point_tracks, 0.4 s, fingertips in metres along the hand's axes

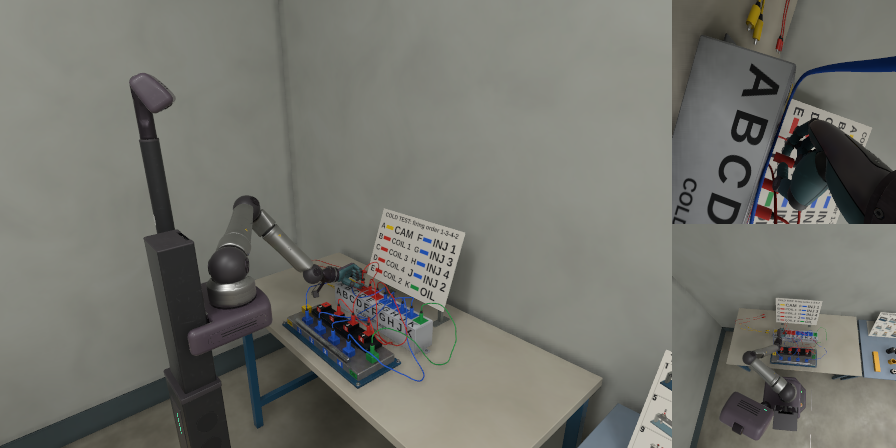R 121 244 1684, 91 40 -6, 22 -37 90, 2, tips 18 34 106, 19 57 107, 6 45 63, -10 43 55, -22 41 50. Base. Camera 903, -4 -95 -32
0: (337.7, 271.1, 1.691)
1: (364.3, 284.5, 1.674)
2: (365.2, 281.7, 1.694)
3 thumb: (0.018, 0.034, 0.106)
4 index: (0.019, 0.057, 0.107)
5 middle: (0.006, 0.045, 0.063)
6 ring: (-0.010, 0.043, 0.055)
7 little: (-0.022, 0.041, 0.050)
base: (0.000, 0.000, 0.000)

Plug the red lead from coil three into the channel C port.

0: (337.6, 274.1, 1.693)
1: (364.2, 287.3, 1.678)
2: (365.0, 284.6, 1.696)
3 thumb: (0.021, 0.051, 0.097)
4 index: (0.022, 0.041, 0.097)
5 middle: (0.006, 0.044, 0.063)
